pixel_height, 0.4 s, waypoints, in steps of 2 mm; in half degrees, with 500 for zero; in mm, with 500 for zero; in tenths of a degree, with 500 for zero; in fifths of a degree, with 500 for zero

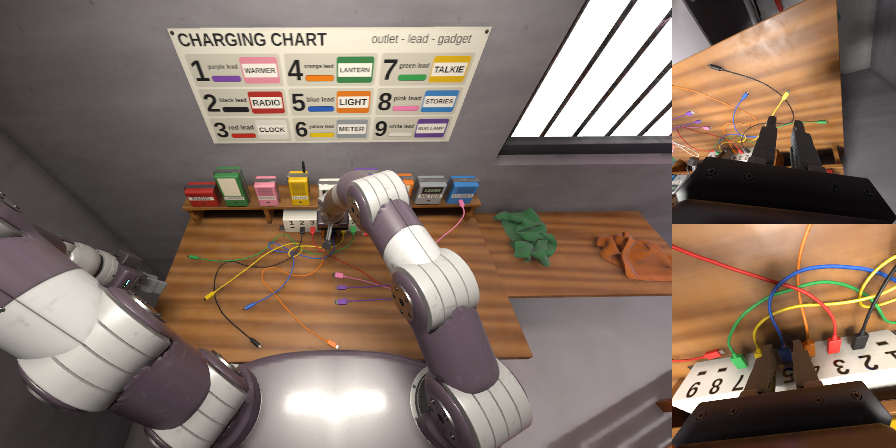R -9 752 556, 0 95 30, -100 0 -1, 26. L -418 591 283, 20 95 24, -87 6 48, 23. Base. Head 0 52. Camera 1618, 0 79 61, 100 0 0

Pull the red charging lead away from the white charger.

R343226453495487499492 L153283514 B500500500
